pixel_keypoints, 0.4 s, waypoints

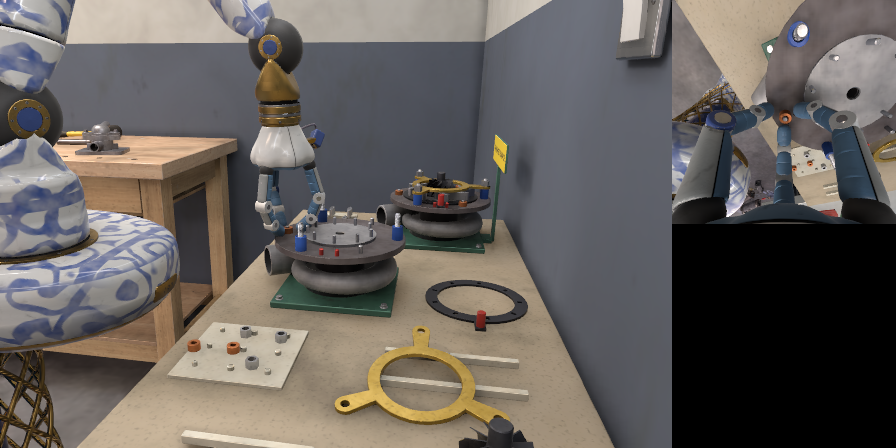R -74 0 772, 3 95 31, 47 26 -84, 25, tips 0 -22 147, 19 10 146, -16 10 145. Base. Camera 317, 1 -96 -28

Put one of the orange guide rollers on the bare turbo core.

R436351461438470458446479467t500504499i496498499m502498500 B500500500
